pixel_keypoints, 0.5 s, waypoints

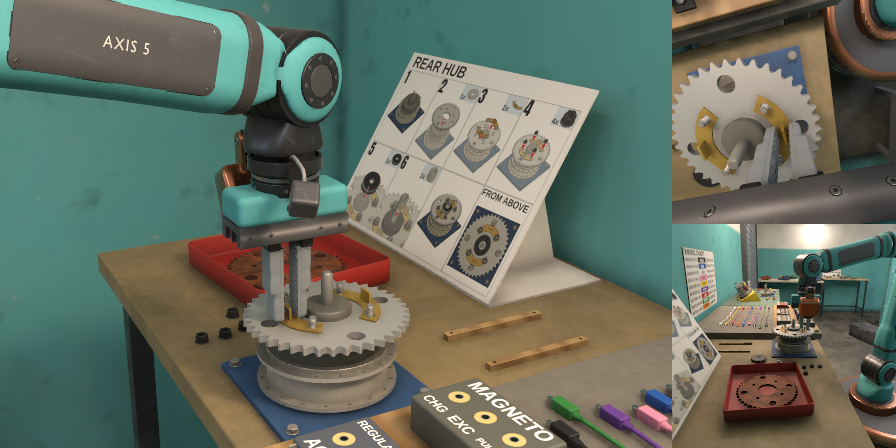R -48 79 818, -1 95 32, -89 14 -44, 13. Base. Camera 438, 0 -95 -32

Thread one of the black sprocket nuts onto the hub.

R428385533450556525409558539 B500500500
